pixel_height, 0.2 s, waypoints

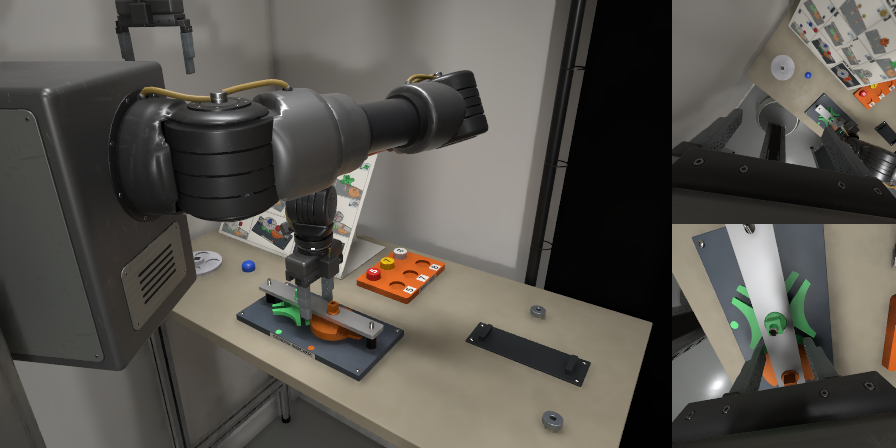R -49 531 775, 0 100 0, 60 0 80, 54. L -340 116 972, 0 100 0, 99 0 -17, 110. Base. Camera 586, -1 42 91, 100 2 0

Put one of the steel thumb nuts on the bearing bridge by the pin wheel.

R316301059500500500500 L159066470 B500500500
